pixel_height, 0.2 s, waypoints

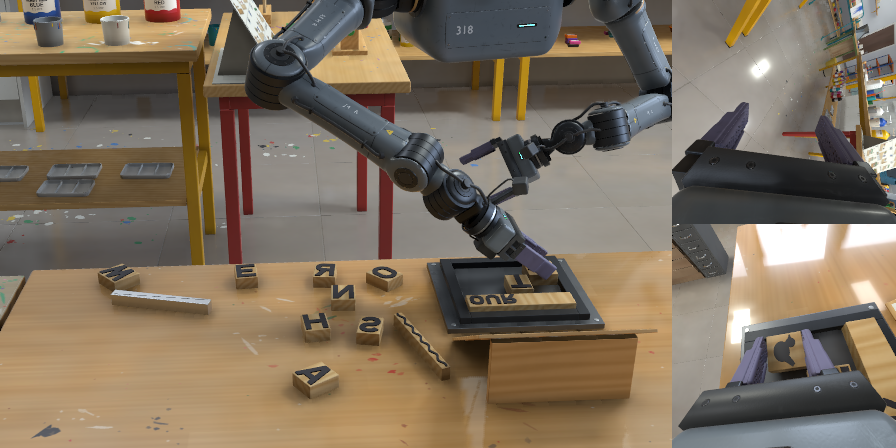R 346 717 1433, 79 62 4, 5 0 -100, 49. L 286 718 1811, -87 49 8, -33 -70 63, 94. Base. Camera 760, 0 41 91, 100 1 0

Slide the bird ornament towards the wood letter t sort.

R542261048500500500489 L475181041 B500500500
